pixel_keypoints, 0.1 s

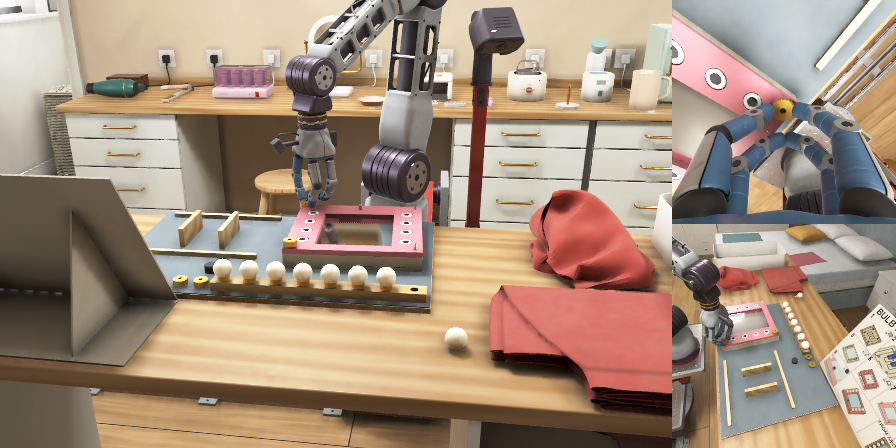R -44 -57 1349, 2 93 37, -50 -31 81, 18, tips 18 -17 147, 18 17 146, -18 7 143, -18 -5 142. Base. Camera 1314, -2 -93 -37

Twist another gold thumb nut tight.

R477377493480463497479458490t500514494i500480492m500492497r500507497 B500500500
